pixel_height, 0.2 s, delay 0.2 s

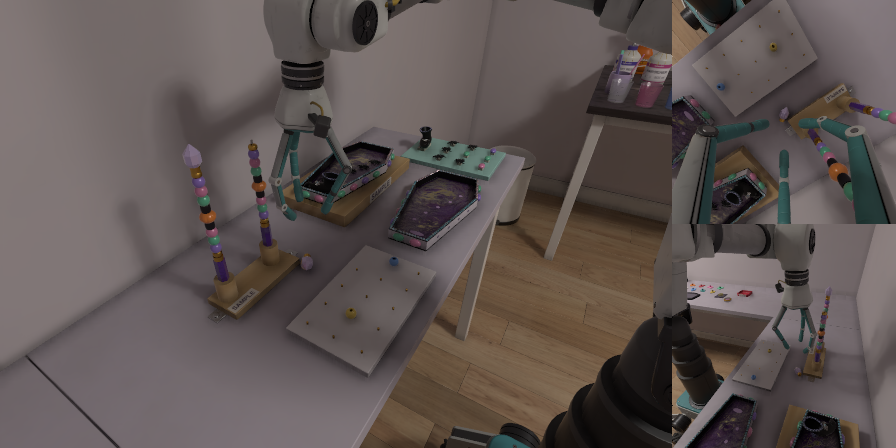R -62 352 562, -5 100 0, -99 -5 14, 53, tips 0 -32 199, 28 16 199, -29 17 200. Camera 492, -2 57 82, 100 3 0

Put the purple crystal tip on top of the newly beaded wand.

R306242059501481503493t500502500i498500500m502498500
